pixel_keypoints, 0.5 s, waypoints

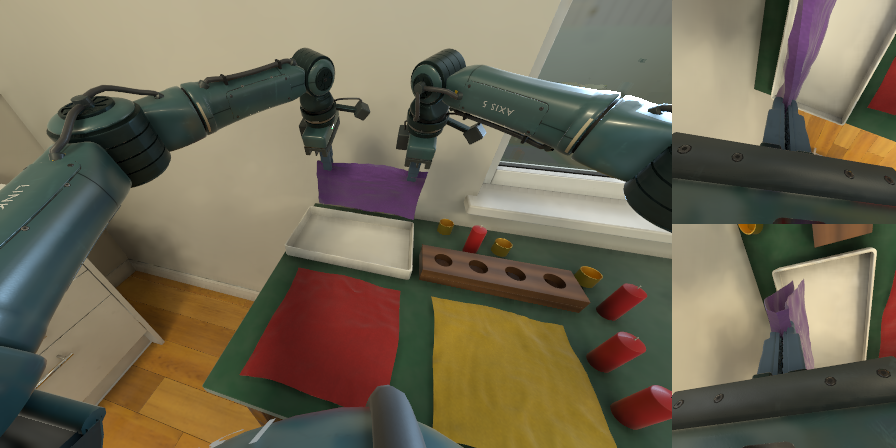R 172 -112 543, 8 53 84, -26 83 -50, 2. L -19 -147 586, 10 53 84, -25 83 -50, 2. Base. Camera 484, 0 -78 -62

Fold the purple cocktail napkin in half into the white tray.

R569381598562428587561436598 L476367591485424588487410586 B500500500
